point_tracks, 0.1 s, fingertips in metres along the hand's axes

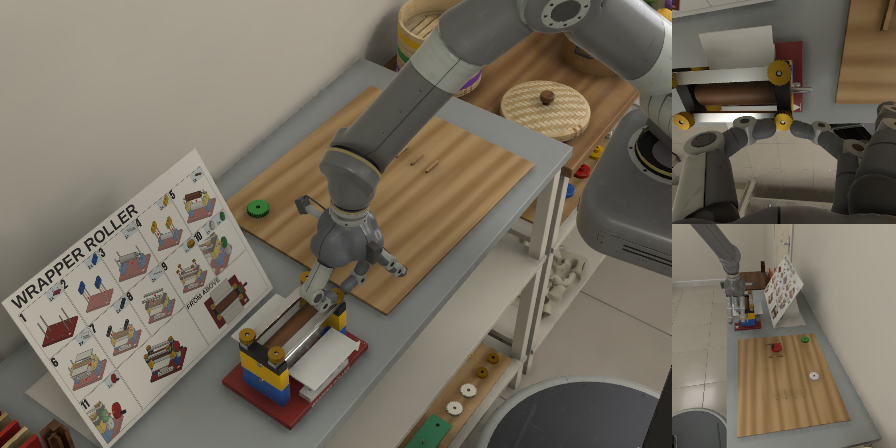R 4 116 1646, -8 74 67, 70 -43 57, 16, tips 0 -22 158, 30 120 161, 0 18 159, -30 116 164. Base. Camera 1397, -2 -70 -71
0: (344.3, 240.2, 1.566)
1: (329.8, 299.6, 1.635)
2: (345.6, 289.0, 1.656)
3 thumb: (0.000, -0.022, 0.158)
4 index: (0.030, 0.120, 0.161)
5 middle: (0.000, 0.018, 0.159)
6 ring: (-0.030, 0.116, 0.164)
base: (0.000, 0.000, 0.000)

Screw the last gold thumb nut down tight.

0: (344.5, 240.5, 1.567)
1: (332.3, 296.6, 1.642)
2: (343.0, 292.0, 1.652)
3 thumb: (0.000, 0.000, 0.144)
4 index: (0.030, 0.112, 0.167)
5 middle: (0.000, -0.015, 0.136)
6 ring: (-0.030, 0.111, 0.168)
